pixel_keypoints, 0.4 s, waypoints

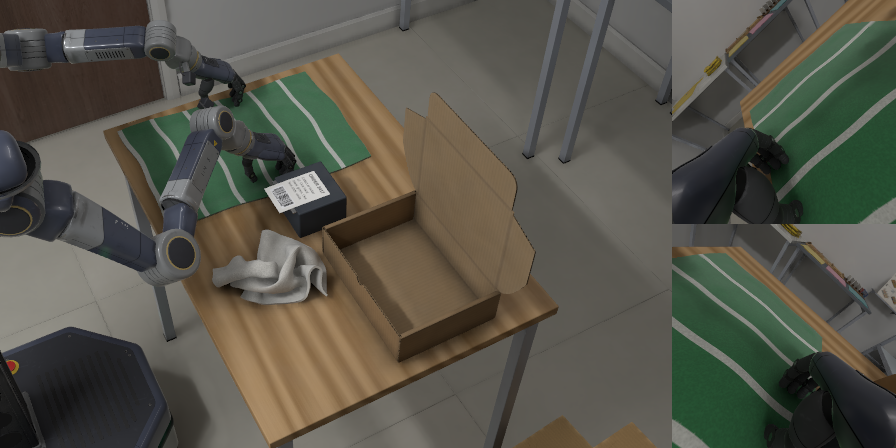R -151 -114 1927, 0 65 76, 86 -39 33, 48, tips 16 16 124, 21 79 125, 4 79 125, -12 79 122, -27 81 110. L -267 -283 2076, 1 66 75, -92 30 -26, 48, tips 14 -16 124, 21 -79 125, 4 -80 125, -12 -79 122, -28 -81 109. Base. Camera 1380, 0 -66 -75

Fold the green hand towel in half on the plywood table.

R428366504416436503446418504t499499501i501500501m500499500r500500500l500500500 L382264503375329503399319502t500501501i500501500m500502500r500500500l500501500 B500500500
